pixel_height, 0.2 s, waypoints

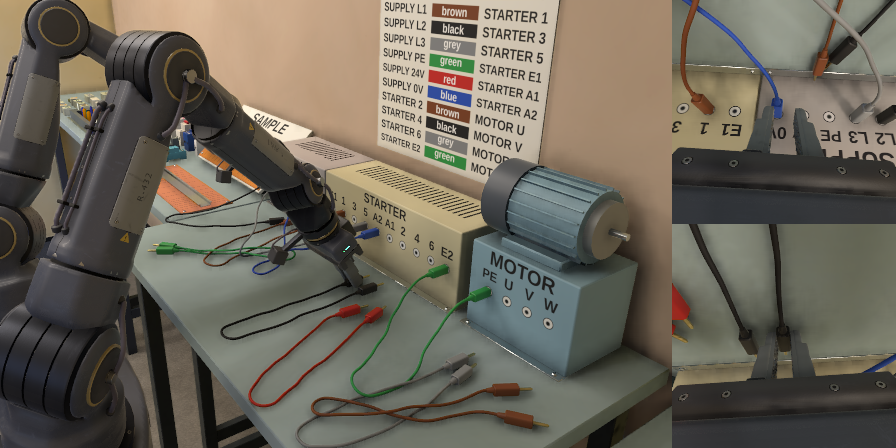R 26 510 963, 41 87 29, -58 0 81, 13. L -89 428 1198, 53 78 33, -52 0 85, 21. Base. Camera 526, 0 39 92, 100 0 0

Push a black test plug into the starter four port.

R350276016500500500487 L276186100496514507479 B500500500
